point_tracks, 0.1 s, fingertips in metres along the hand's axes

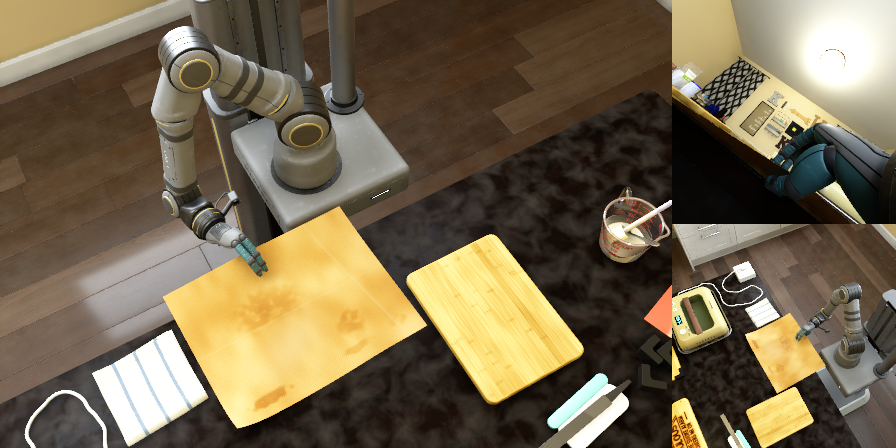R -143 81 1383, 63 76 16, 28 -3 -96, 15, tips 13 24 105, 18 51 106, 4 53 105. Camera 1217, -3 -55 -84
0: (216.5, 217.5, 1.364)
1: (256.8, 266.3, 1.400)
2: (260.3, 266.9, 1.366)
3 thumb: (0.013, 0.024, 0.105)
4 index: (0.018, 0.051, 0.106)
5 middle: (0.004, 0.053, 0.105)

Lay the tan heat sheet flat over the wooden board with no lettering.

0: (214.7, 212.4, 1.349)
1: (256.0, 262.0, 1.381)
2: (258.6, 262.3, 1.356)
3 thumb: (0.013, 0.029, 0.105)
4 index: (0.018, 0.045, 0.106)
5 middle: (0.004, 0.048, 0.105)
